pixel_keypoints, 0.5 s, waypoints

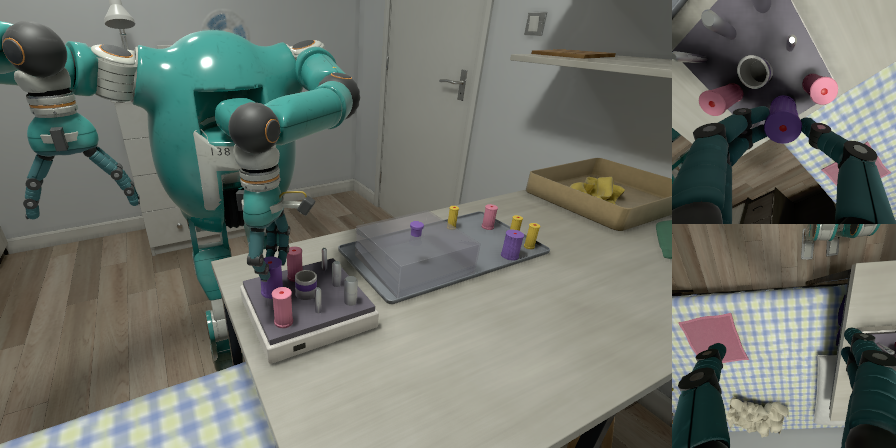R -421 -36 659, 0 89 46, 91 -19 38, 126, tips 0 -75 146, 12 74 147, -12 74 147. L -113 69 677, 2 88 47, -22 46 -86, 32, tips 0 25 145, 12 -24 146, -12 -24 146. Base. Camera 1310, 0 -89 -46

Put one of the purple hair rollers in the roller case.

R227360500 L428486519431586527439567508t500489497i500509498m500508498 B500500500
